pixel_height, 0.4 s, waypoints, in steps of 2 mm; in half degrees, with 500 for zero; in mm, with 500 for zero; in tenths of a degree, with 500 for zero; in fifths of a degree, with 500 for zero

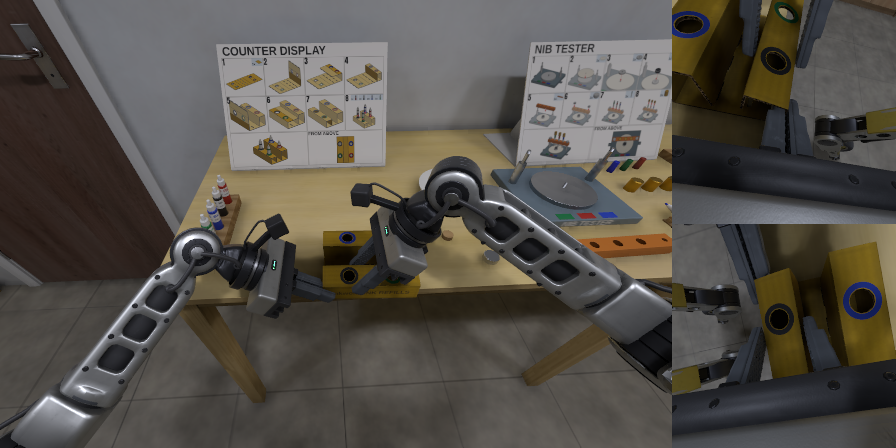R 39 383 267, -50 87 -1, -3 0 100, 41. L -16 406 247, 83 56 3, 3 0 -100, 2. Base. Head 0 45. Camera 1206, 0 70 71, 100 0 0

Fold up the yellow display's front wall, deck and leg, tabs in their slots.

R358278406500500500498 L325292399499499501498 B500500500
